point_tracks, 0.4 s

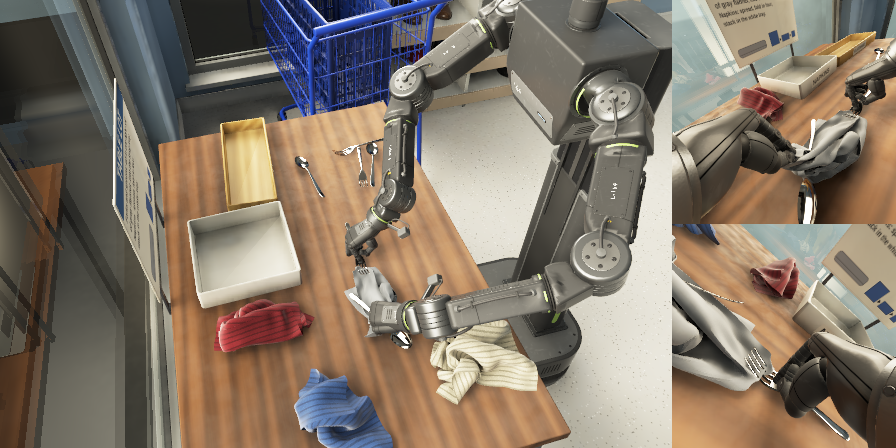R 61 90 1395, 5 72 69, -97 20 -15, 0, tips 17 36 68, 15 38 104, 5 36 62, -9 34 55, -19 32 51. L 107 197 1191, 9 30 95, 98 13 -13, 0, tips 13 -37 103, 18 -42 105, 4 -39 106, -11 -38 102, -23 -39 91. Base. Camera 1906, -3 -67 -74
0: (358.2, 224.5, 1.312)
1: (362.8, 257.8, 1.396)
2: (355.2, 259.5, 1.393)
3: (0.017, 0.036, 0.068)
4: (0.015, 0.038, 0.104)
5: (0.005, 0.036, 0.062)
6: (-0.009, 0.034, 0.055)
7: (-0.019, 0.032, 0.051)
10: (384.3, 305.5, 1.077)
11: (389.2, 314.9, 1.189)
12: (380.0, 313.5, 1.192)
13: (0.013, -0.037, 0.103)
14: (0.018, -0.042, 0.105)
15: (0.004, -0.039, 0.106)
16: (-0.011, -0.038, 0.102)
17: (-0.023, -0.039, 0.091)
base: (0.000, 0.000, 0.000)

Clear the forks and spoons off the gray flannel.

0: (355.7, 217.2, 1.332)
1: (360.5, 250.4, 1.417)
2: (353.0, 252.0, 1.414)
3: (0.017, 0.037, 0.068)
4: (0.014, 0.044, 0.106)
5: (0.005, 0.036, 0.063)
7: (-0.019, 0.032, 0.050)
10: (384.1, 305.6, 1.077)
11: (389.1, 315.0, 1.189)
12: (379.9, 313.6, 1.192)
13: (0.015, -0.052, 0.097)
14: (0.016, -0.029, 0.100)
15: (0.004, -0.032, 0.102)
16: (-0.011, -0.039, 0.102)
